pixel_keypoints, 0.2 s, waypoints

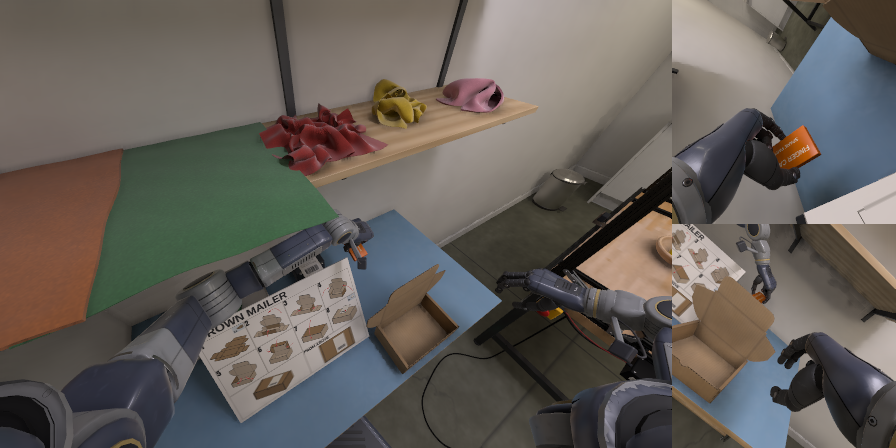R 449 187 580, -26 46 85, -62 -75 22, 36, tips 14 21 124, 23 72 125, 7 72 125, -10 40 66, -21 39 59. L 66 72 758, -18 45 88, -86 37 -37, 32, tips 15 -13 124, 15 -75 125, 6 -45 62, -10 -42 56, -22 -41 51. Base. Head 0 45. Camera 1592, 0 -70 -71

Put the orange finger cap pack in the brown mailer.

R722590500679617501664595498t500500500m500500500r500500500l501500500 L546517455527540467536533460t501484498i502515497m500501501r500500500l500500500 B500500500 E499500
